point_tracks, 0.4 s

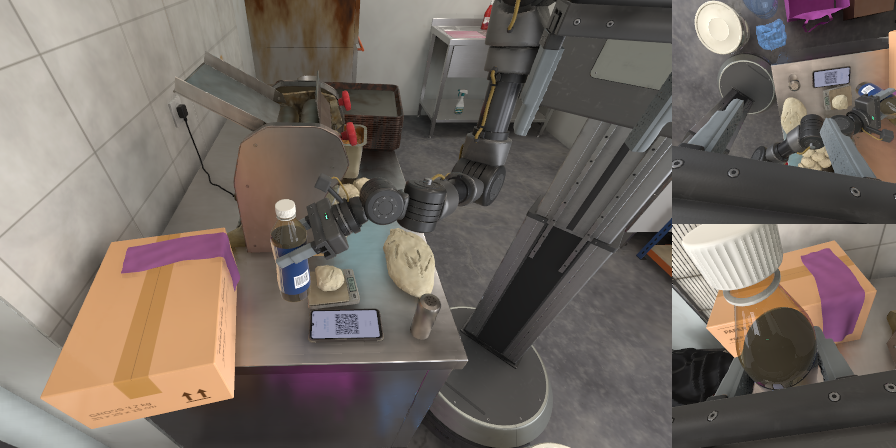R -103 48 594, -89 44 12, -22 -65 72, 55. L 225 -89 284, -1 75 66, -94 -23 24, 84. Camera 650, 1 -75 -66
0: (337.1, 220.6, 0.580)
1: (283.3, 262.3, 0.567)
2: (279.6, 234.6, 0.621)
10: (676.6, -47.1, 0.205)
11: (518.2, 118.1, 0.297)
12: (647.4, 135.0, 0.272)

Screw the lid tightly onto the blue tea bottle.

0: (388.6, 227.1, 0.547)
1: (343.4, 281.0, 0.519)
2: (325.5, 255.8, 0.560)
10: (681.5, -15.3, 0.211)
11: (563.9, 156.5, 0.275)
12: (605.6, 135.6, 0.307)
